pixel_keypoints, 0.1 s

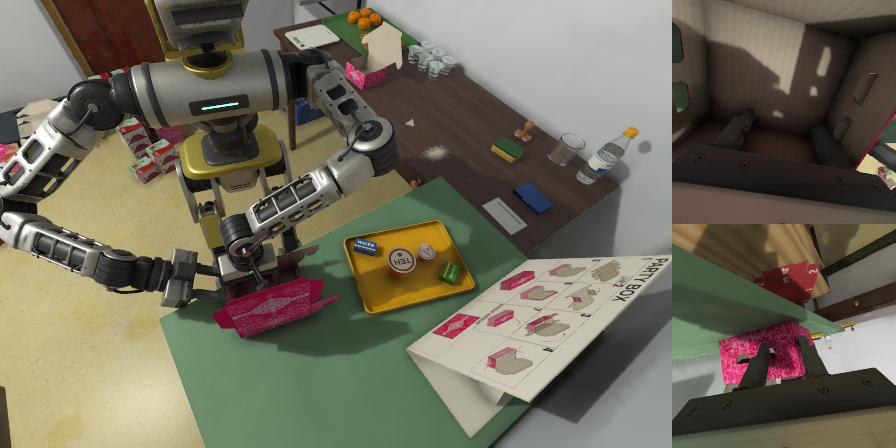R -243 136 727, 82 25 52, -10 -83 55, 40. L -187 137 761, -7 56 82, -94 25 -25, 80. Base. Camera 1570, 7 -56 -82

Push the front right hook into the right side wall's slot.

R332577500389607501391573496 L411551507399596508439579505 B500500500
